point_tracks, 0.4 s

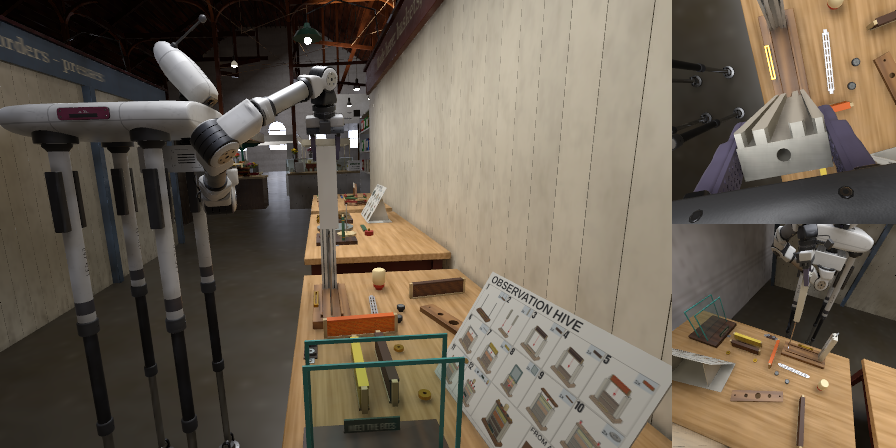R -31 -213 1079, 2 88 47, 100 -5 5, 60. Base. Camera 560, -3 -98 -19
0: (323.5, 115.4, 1.022)
1: (312.2, 155.4, 1.077)
2: (337.7, 154.4, 1.081)
base: (0.000, 0.000, 0.000)

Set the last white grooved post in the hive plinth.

0: (323.6, 117.4, 1.024)
1: (315.6, 157.1, 1.079)
2: (334.6, 156.3, 1.082)
